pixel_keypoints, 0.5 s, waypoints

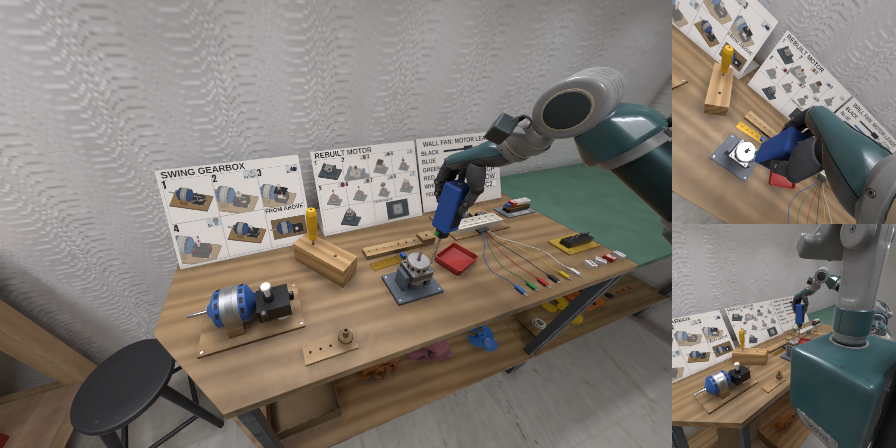R 240 -45 466, -2 81 58, -42 -54 73, 36, tips 15 21 125, 20 71 125, 4 72 125, -12 68 122, -27 67 109. Base. Head -9 36. Camera 1362, 0 -81 -59

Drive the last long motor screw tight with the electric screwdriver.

R623373459608473475599457460t499540485i500477493m500487496r501494499l500500500 B500500500
